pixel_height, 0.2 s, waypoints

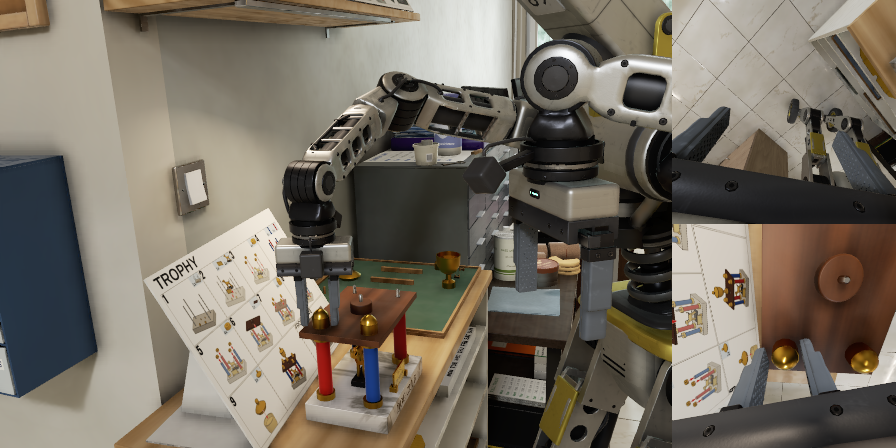R -49 368 859, 0 100 0, 99 0 -10, 35. L 196 230 542, 0 100 0, -18 0 98, 110. Base. Camera 535, -2 25 97, 100 6 0

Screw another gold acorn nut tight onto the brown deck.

R319315167500454500505 L555299305 B500500500
